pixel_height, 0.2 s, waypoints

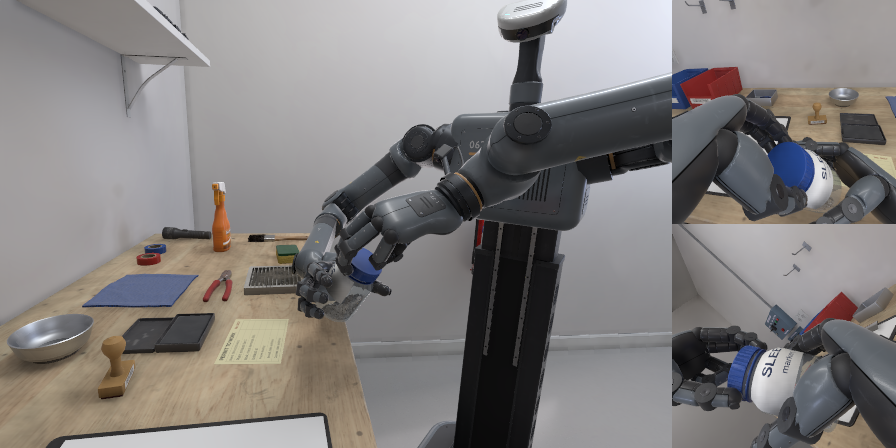R 29 198 471, 52 -7 -85, -84 -20 -50, 89, tips 16 -7 123, 28 98 126, 6 100 125, -17 100 121. L 42 152 464, -44 83 34, 80 18 58, 47, tips 16 -14 124, 26 -77 125, 6 -78 125, -13 -42 57. Camera 339, 0 21 98, 100 -2 0

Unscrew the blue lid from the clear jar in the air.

R352288141500500500499t500500500i501504499m500500500r500500500 L363258188500500500486t505460488i498523495m500521494r500499499
